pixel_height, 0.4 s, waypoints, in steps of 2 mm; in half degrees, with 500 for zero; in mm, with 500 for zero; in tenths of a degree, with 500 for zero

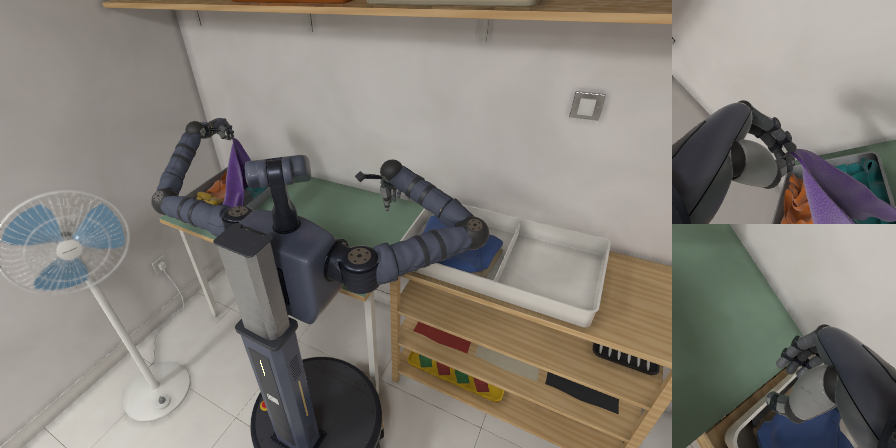R 103 877 1266, 0 100 0, 6 0 100, 32, tips 15 24 124, 21 70 125, 4 70 125, -12 71 121, -28 72 109. L -528 758 1686, 20 86 46, -16 49 -86, 0, tips 15 -42 122, 23 -55 125, 6 -50 123, -10 -43 56, -22 -42 51. Base. Camera 1880, -6 60 80, 100 9 0

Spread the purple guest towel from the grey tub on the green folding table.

R386202502500500500501t500499500i500500500m500501500r499500501l500500500 L229136561t502494498i499505498m500501500r500500500l501500500 B500500500
